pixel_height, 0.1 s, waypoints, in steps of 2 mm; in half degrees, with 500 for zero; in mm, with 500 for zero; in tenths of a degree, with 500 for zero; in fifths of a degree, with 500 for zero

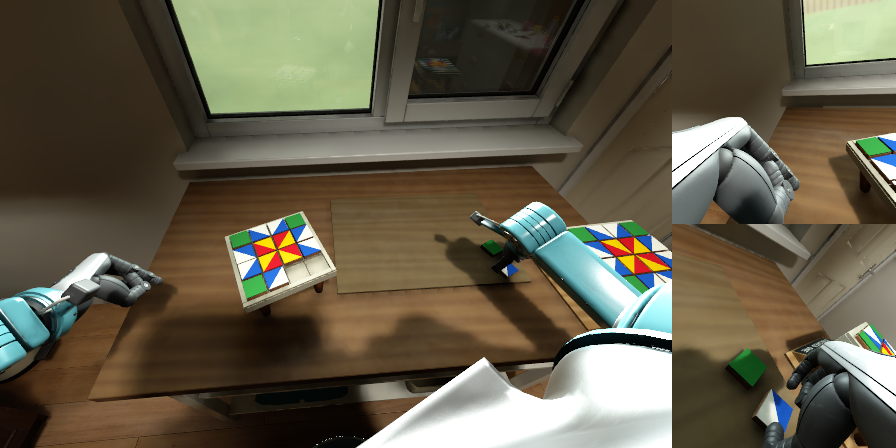R 404 524 360, -1 100 0, 86 1 50, 27, tips 16 18 107, 16 76 108, 7 44 74. L -311 400 236, 41 83 37, 62 4 -79, 0, tips 21 -44 80, 18 -47 124, 6 -43 74. Base. Head -28 47. Camera 1337, 0 73 68, 100 0 0

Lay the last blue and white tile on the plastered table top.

R507265403499504500499t500500500i500500500m500500499 L152281469500500500500t501499500i500500500m500500500 B500500500 E499500
